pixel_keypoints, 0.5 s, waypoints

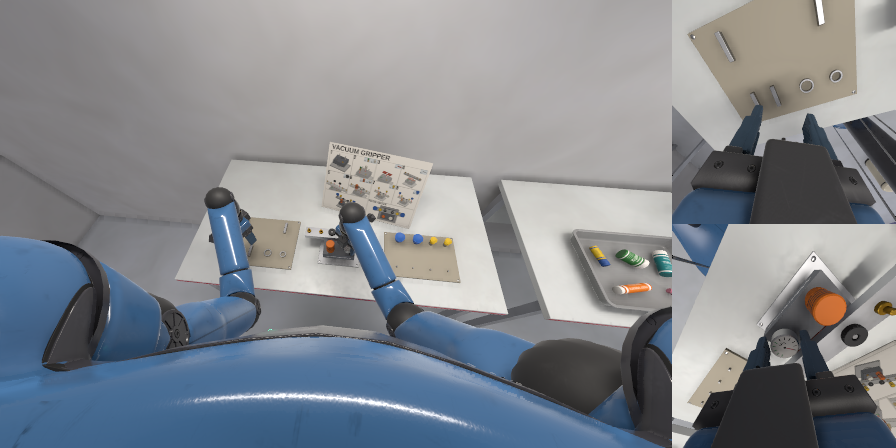R 46 88 858, 0 51 86, -70 -61 36, 44. L -337 45 848, 0 51 86, 81 50 -30, 59. Base. Head 6 59. Camera 894, 0 -51 -86

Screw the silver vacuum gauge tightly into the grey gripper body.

R513510500518531516504534485 L398491500 B500500500 E498500
